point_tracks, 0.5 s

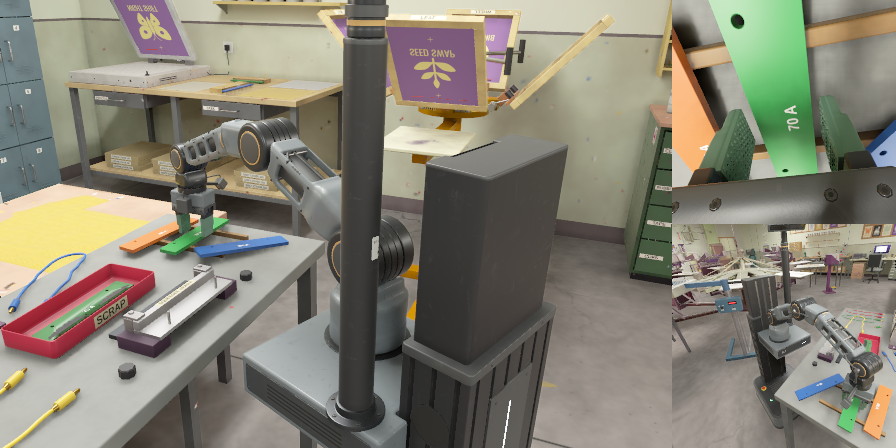R -356 11 1441, 0 93 37, 92 14 -35, 57. Base. Camera 586, 1 -93 -37
0: (190.7, 182.4, 1.397)
1: (182.3, 225.3, 1.455)
2: (207.8, 229.7, 1.428)
base: (0.000, 0.000, 0.000)

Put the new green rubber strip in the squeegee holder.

0: (190.9, 185.5, 1.400)
1: (183.9, 228.4, 1.456)
2: (206.6, 232.5, 1.432)
